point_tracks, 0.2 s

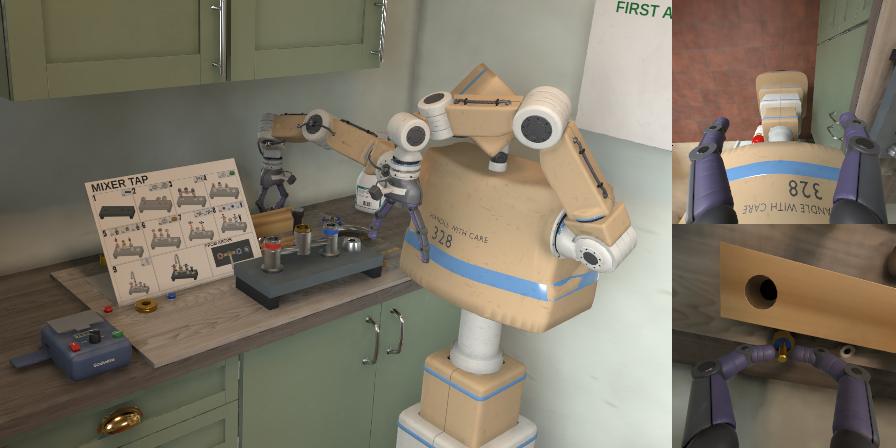R -197 -34 2359, -5 93 36, -62 25 -74, 16, tips 0 -18 130, 0 15 130. L 128 42 1576, -5 93 35, -66 -30 69, 126, tips 0 75 146, 0 -74 147. Base. Camera 864, 6 -93 -35
0: (271.4, 174.5, 2.316)
1: (274.5, 210.5, 2.372)
2: (266.4, 213.3, 2.345)
3: (0.000, -0.018, 0.130)
4: (0.000, 0.015, 0.130)
10: (402.4, 187.5, 1.533)
11: (372.7, 232.3, 1.626)
12: (423.9, 255.1, 1.525)
13: (0.000, 0.075, 0.146)
14: (0.000, -0.074, 0.147)
base: (0.000, 0.000, 0.000)

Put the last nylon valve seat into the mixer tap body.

0: (271.3, 174.2, 2.316)
1: (274.6, 210.2, 2.373)
2: (266.1, 213.2, 2.345)
4: (0.000, 0.017, 0.130)
